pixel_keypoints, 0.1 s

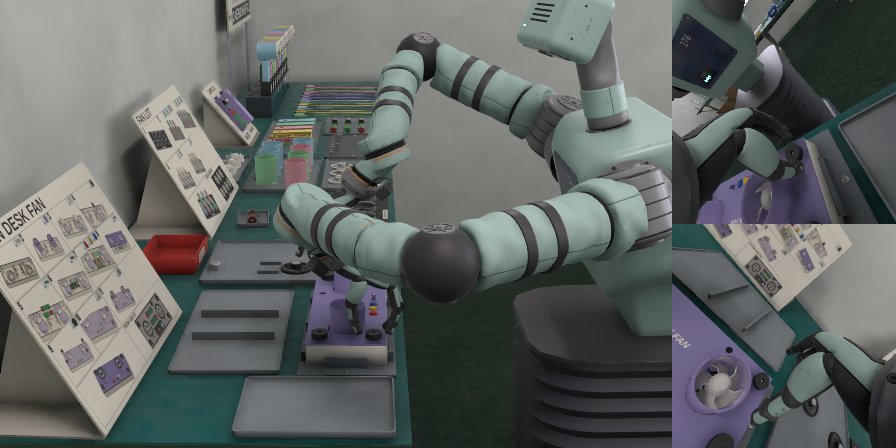R -13 48 1655, 1 96 29, -100 0 4, 60, tips 12 -10 103, 13 89 104, 5 37 63. L 55 151 1415, 1 96 30, -97 8 -23, 31, tips 13 -18 104, 20 -61 106, 5 -62 105. Base. Camera 618, -1 -96 -29

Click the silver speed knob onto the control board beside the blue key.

R490436500513537500469537500t500500500i500500500m500500501 L536536500520654500553648501t500500500i500500500m501499500 B500500500
